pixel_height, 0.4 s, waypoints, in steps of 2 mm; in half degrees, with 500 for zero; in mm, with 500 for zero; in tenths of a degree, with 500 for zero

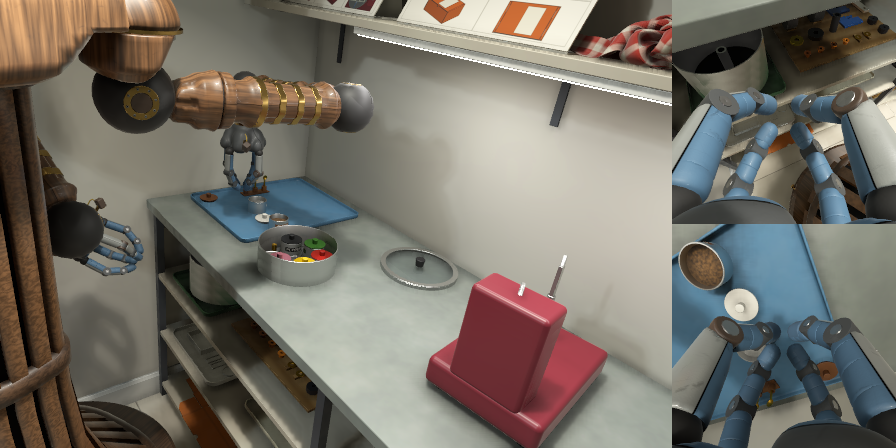R -214 553 1406, 1 100 -2, -85 1 53, 18, tips 0 -19 179, 19 0 179, 0 19 179, -20 0 179. L -473 733 1217, 84 49 23, 52 -60 -61, 29, tips 0 25 178, 24 0 178, 0 -24 178, -24 0 178. Base. Camera 1495, 5 42 91, 99 -12 0

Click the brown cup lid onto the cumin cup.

R210169465502482500499t500500500i500500500m500500500r500500500 L132257381500500500501i500500500m500500500r500500500 B500500500
